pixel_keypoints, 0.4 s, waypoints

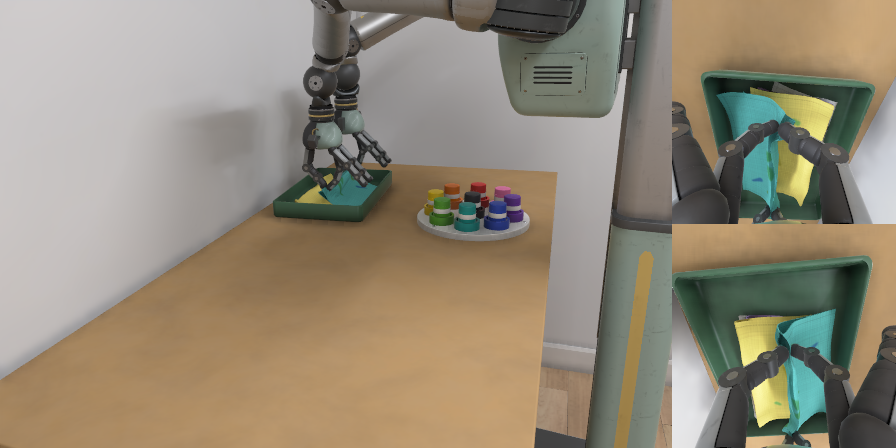R 32 -156 1582, 4 95 32, 96 6 -29, 0, tips 0 -4 142, 23 102 129, 0 13 148, -23 102 129. L -28 -96 1407, 3 95 32, -95 -7 29, 0, tips 0 2 141, 23 -103 129, 0 -13 148, -23 -103 129. Base. Camera 443, -4 -94 -33

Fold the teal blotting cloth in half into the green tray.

R499348507496414508507415506t500507496i500501499m500492497r500500500 L474368508472442508480443508t500494497i500500500m500508497r500500500 B500500500
